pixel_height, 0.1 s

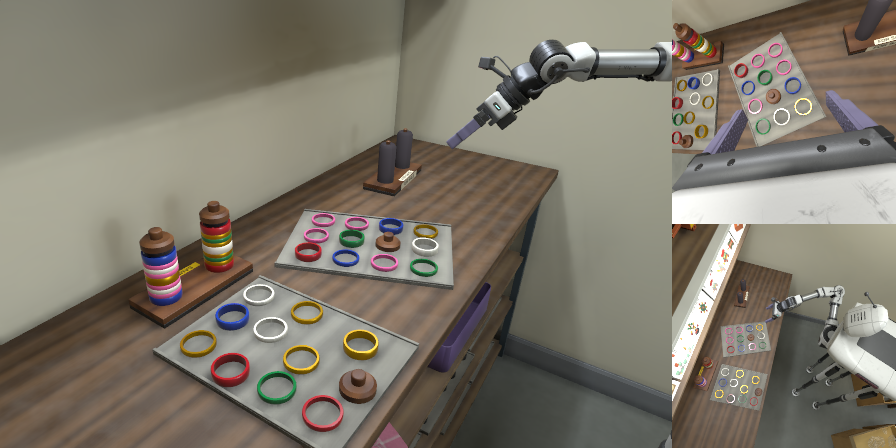R 274 326 1020, -64 75 20, 41 11 90, 110. Base. Camera 588, 1 47 88, 100 -3 0

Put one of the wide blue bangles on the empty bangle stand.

R460136258507503494500
